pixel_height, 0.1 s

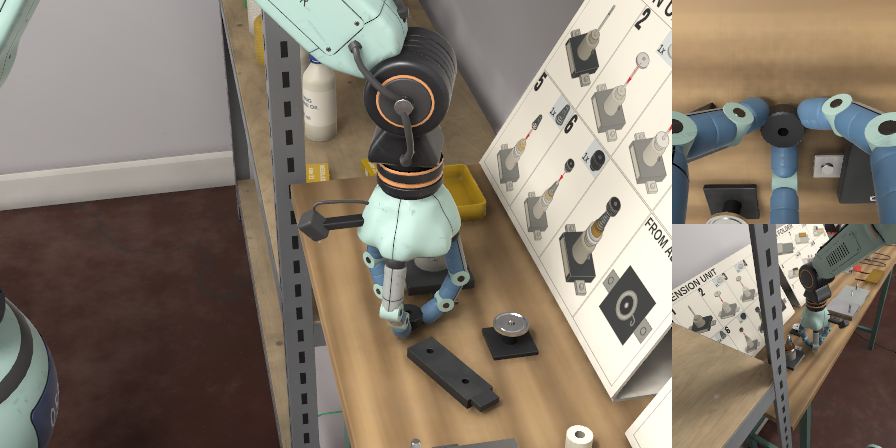R 52 686 857, 0 100 0, 36 0 93, 21, tips 0 -19 146, 16 9 146, -16 10 146. Camera 703, -2 56 83, 100 3 0

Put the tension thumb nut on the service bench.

R407311017500500500486t500502498i496498498m504498498
